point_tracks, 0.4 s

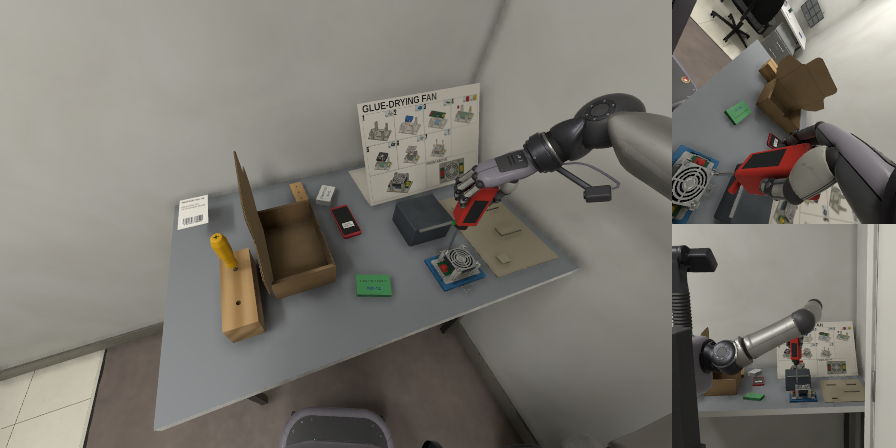R 272 -42 494, 1 50 86, -100 -3 3, 36, tips 11 13 104, 18 62 105, 3 62 106, -10 62 102. Base. Head 2 50. Camera 587, 0 -65 -76
0: (510.9, 156.2, 0.391)
1: (489.5, 201.6, 0.493)
2: (460.1, 200.8, 0.495)
3: (0.011, 0.013, 0.104)
4: (0.018, 0.062, 0.105)
5: (0.003, 0.062, 0.106)
6: (-0.010, 0.062, 0.102)
base: (0.000, 0.000, 0.000)
head: (0.041, 0.865)

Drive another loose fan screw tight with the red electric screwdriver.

0: (510.8, 157.3, 0.391)
1: (485.5, 202.3, 0.494)
2: (464.0, 201.7, 0.495)
3: (0.013, 0.043, 0.096)
4: (0.017, 0.048, 0.102)
5: (0.003, 0.054, 0.103)
6: (-0.010, 0.056, 0.100)
base: (0.000, 0.000, -0.001)
